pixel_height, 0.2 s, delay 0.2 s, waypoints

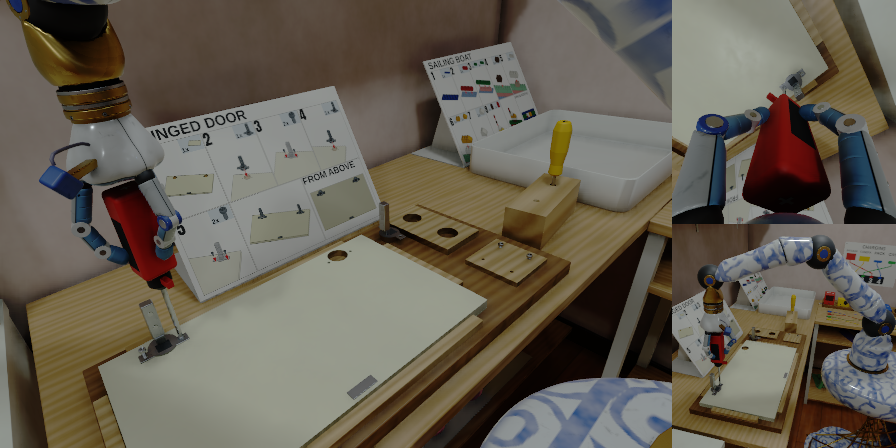R -240 225 401, 0 100 0, -86 0 51, 41, tips 0 -27 145, 25 13 146, -25 18 145. Base. Camera 416, -4 48 88, 100 9 0

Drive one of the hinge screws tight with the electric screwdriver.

R147242191500500500485t499523489i464486479m537477474 B500500500
